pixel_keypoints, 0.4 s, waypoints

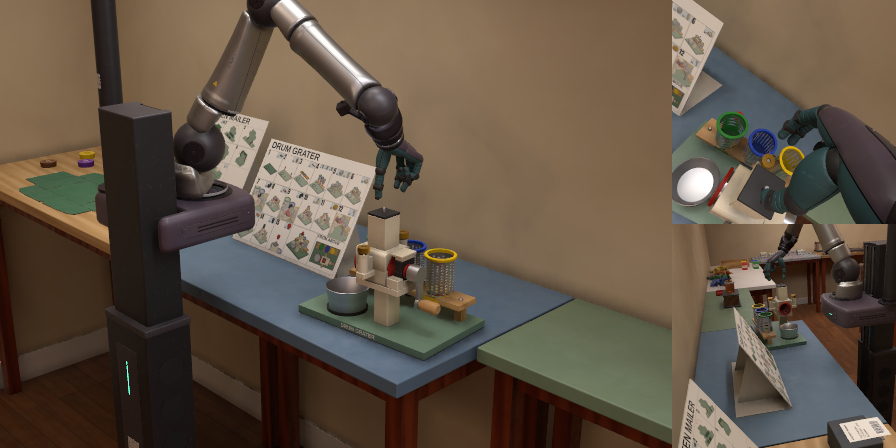R 114 -75 1946, -13 90 43, 63 -26 73, 63, tips 15 8 124, 24 85 125, 6 86 126, -10 40 66, -22 39 60. Base. Camera 1759, 0 -95 -32

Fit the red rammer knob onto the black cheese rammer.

R567335549555422542565404550t500500500i500501500m500500500r500500500l501500500 B500500500
